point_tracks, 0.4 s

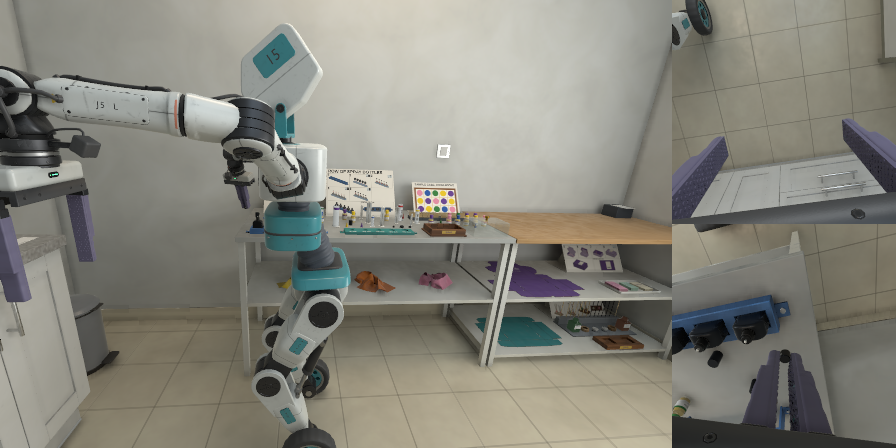R -424 -89 1462, 5 81 58, -96 -11 25, 11. L -438 74 488, -4 96 28, 9 28 -96, 128. Base. Camera 469, 4 -96 -28
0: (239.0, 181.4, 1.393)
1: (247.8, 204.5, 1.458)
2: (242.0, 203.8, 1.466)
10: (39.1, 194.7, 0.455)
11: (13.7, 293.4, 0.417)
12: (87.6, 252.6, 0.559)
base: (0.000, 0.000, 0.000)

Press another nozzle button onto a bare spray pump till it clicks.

0: (238.8, 181.4, 1.393)
1: (246.7, 204.4, 1.460)
2: (242.9, 204.0, 1.465)
10: (38.6, 194.9, 0.455)
11: (13.2, 293.6, 0.417)
12: (87.3, 252.7, 0.559)
base: (-0.054, 0.000, 0.000)
